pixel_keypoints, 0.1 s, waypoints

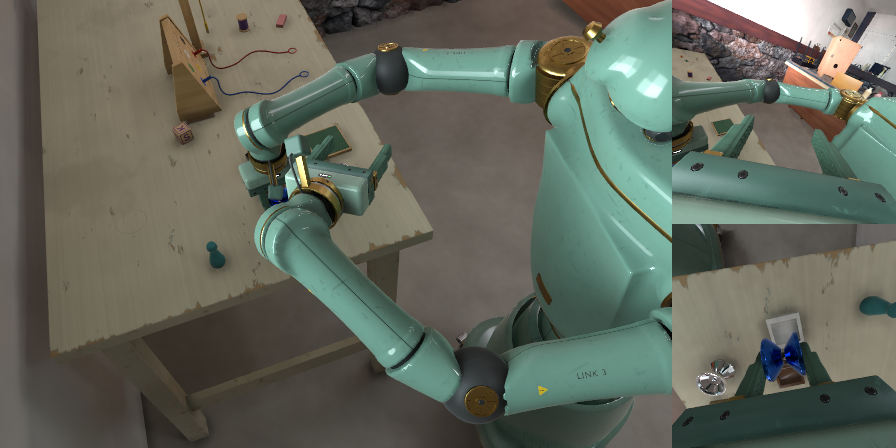R -112 -43 1090, 6 58 81, -90 38 -20, 43. L 30 -110 805, 40 -61 68, 91 19 -36, 80. Camera 926, -6 -59 -80

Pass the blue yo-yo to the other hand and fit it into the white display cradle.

R434405499455459498432474501 L486457498551395500488380499
